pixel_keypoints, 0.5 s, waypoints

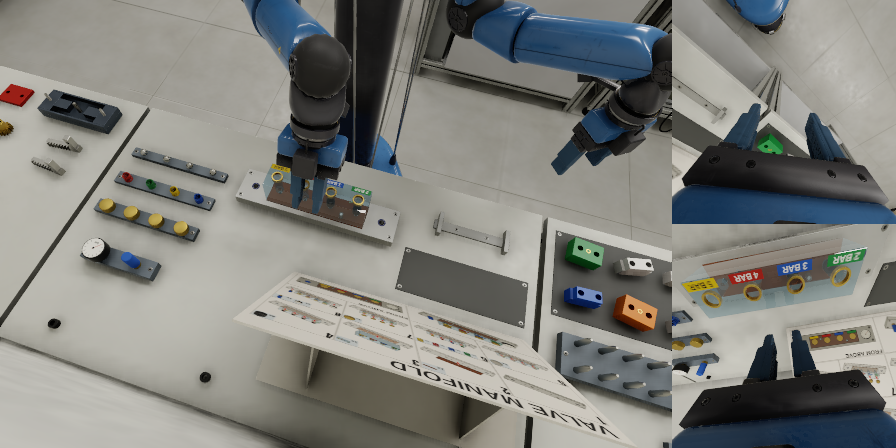R -47 -39 641, -12 72 69, 96 26 -9, 24. L 442 -116 706, -3 44 90, 95 -25 16, 64. Base. Camera 1534, 3 -44 -90

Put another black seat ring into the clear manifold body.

R376464282363574281399584282 L784337500 B500500500
